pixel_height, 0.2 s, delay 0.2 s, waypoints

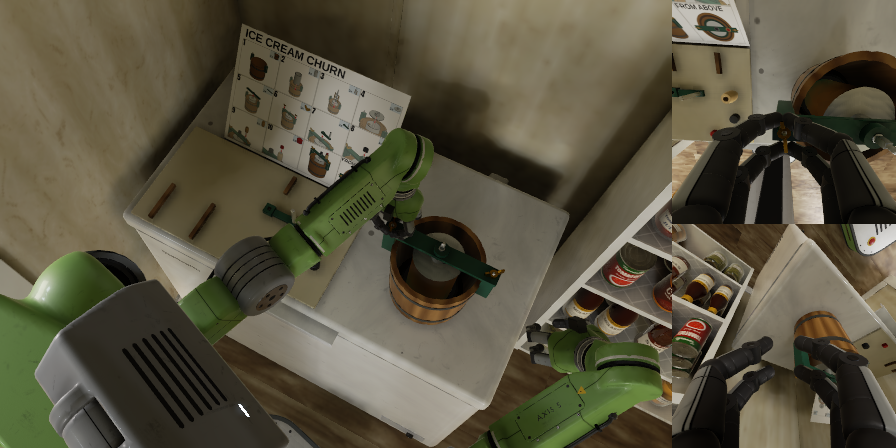R 374 1093 304, -9 89 45, -98 0 -20, 22, tips 18 -19 147, 18 19 147, -18 19 147, -18 -19 147. L 113 1140 545, 0 100 0, 89 0 -45, 0, tips 19 4 145, 18 -9 146, -18 -4 145, -18 9 146. Base. Camera 1370, 0 90 43, 100 0 0

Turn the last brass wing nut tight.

R548335277500500500499t500500500i500500500m500500500r500500500 L392222231500513500500t500472481i500544466m500538469r500458467 B500500500
